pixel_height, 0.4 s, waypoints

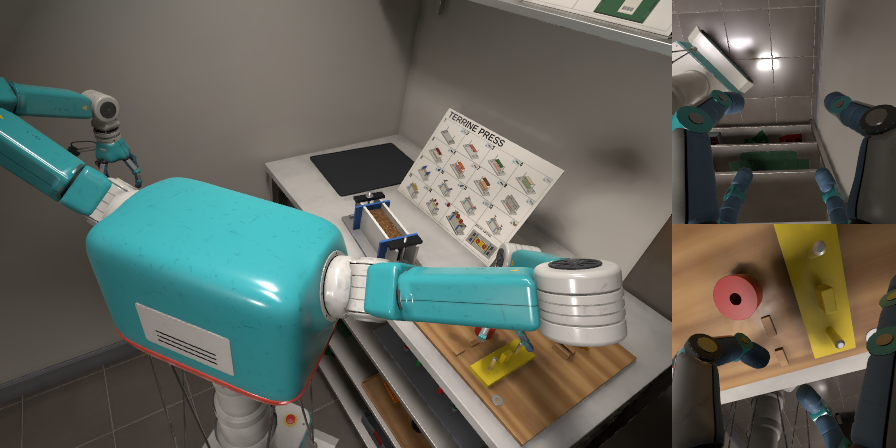R 385 732 568, -1 100 1, -56 0 -83, 35, tips 0 -24 111, 95 0 110, 0 24 111, -96 0 109. L -560 642 960, 0 100 0, -95 0 30, 89, tips 0 51 123, 51 0 123, 0 -51 123, -51 0 123. Base. Camera 831, 4 62 78, 100 -6 0

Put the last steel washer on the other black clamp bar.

R502379069499516500501t500500500i502500498m500500500r500500500 L121179189500500500501t500500500i501500500m500500500r500500500 B500500500
